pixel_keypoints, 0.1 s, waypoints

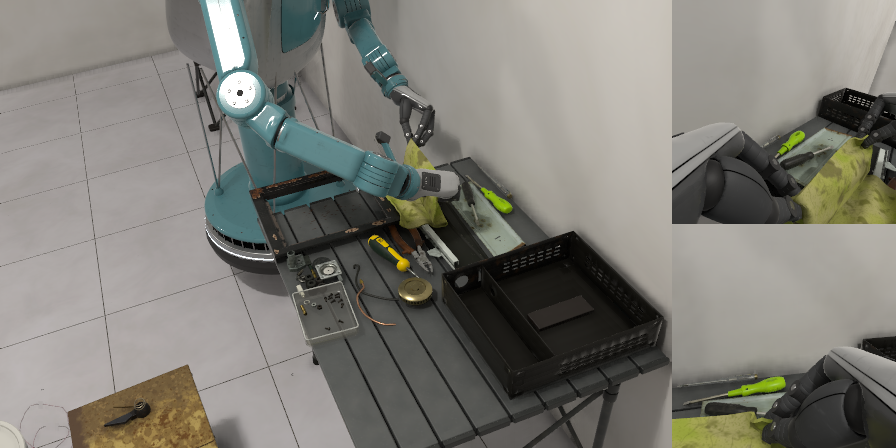R 216 -64 1373, 22 20 96, 97 3 -22, 0, tips 17 42 125, 22 53 126, 4 46 124. L 175 -186 1529, -14 97 -18, -96 -9 26, 0, tips 13 -43 124, 22 -50 125, 5 -52 126. Camera 906, -10 -78 -62

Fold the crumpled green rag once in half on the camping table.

R617425506613448506626448505t503537479i497473486m502490493 L592294505584368502593368502t507465481i497522488m500513493
